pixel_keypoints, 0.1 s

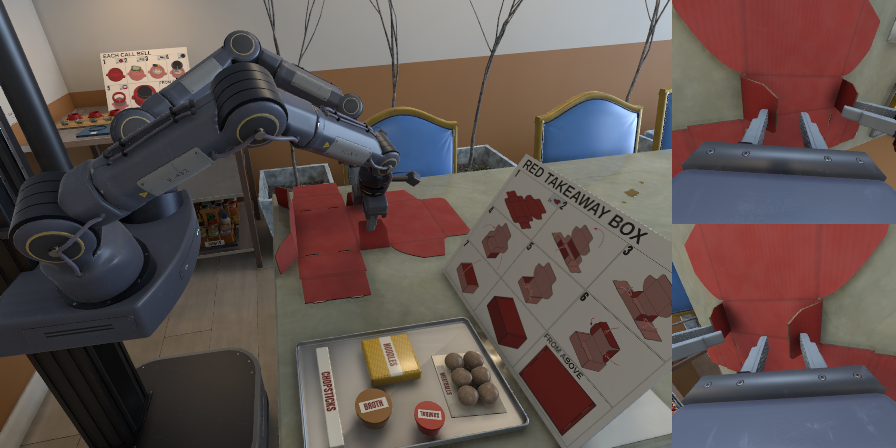R 80 -17 971, -2 55 83, 15 83 -54, 45. L 60 -95 1096, 10 99 11, 10 10 -99, 45. Base. Camera 571, -5 -85 -52

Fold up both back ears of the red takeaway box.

R535450522528475521533508524 L517395500523459495519460495 B500500500
